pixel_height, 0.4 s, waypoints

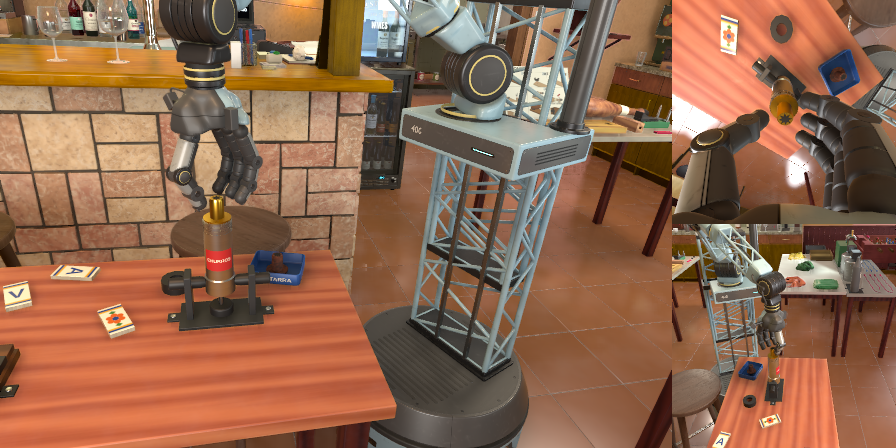R -184 318 756, 3 100 3, 64 -4 77, 43, tips 0 -32 176, 30 29 177, 0 33 178, -30 29 177. Camera 570, 3 43 90, 100 -6 0

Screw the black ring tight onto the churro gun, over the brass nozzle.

R210193241499503501535t500480500i500521501m500518500r500521501
